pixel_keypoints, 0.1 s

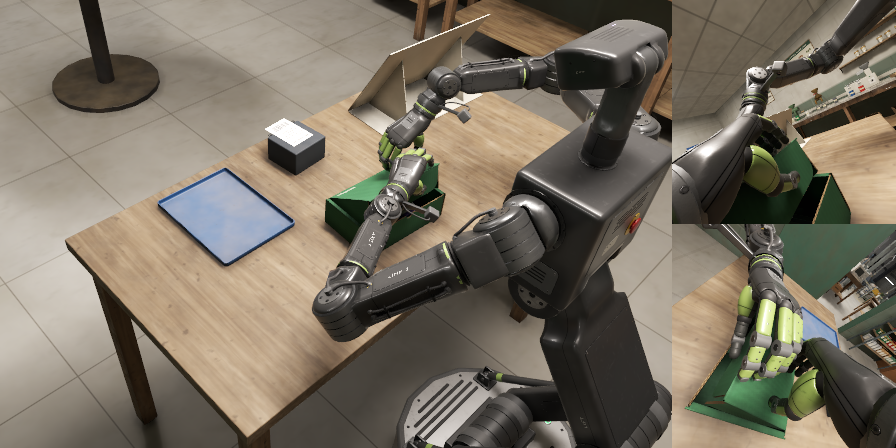R 165 -146 1596, -6 71 70, -83 36 -43, 45, tips 14 17 124, 21 76 125, 4 77 125, -13 77 122, -28 79 109. L 215 -117 1549, 41 3 91, -21 98 6, 45, tips 16 -17 124, 21 -77 126, 4 -77 125, -13 -77 122, -28 -79 109. Base. Camera 1921, 5 -72 -69

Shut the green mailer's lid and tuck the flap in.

R573358503577410503555423501t501500500i501500500m500500500l500500500 L573429506585457506591413505t495500500r500499500l500500500 B500500500
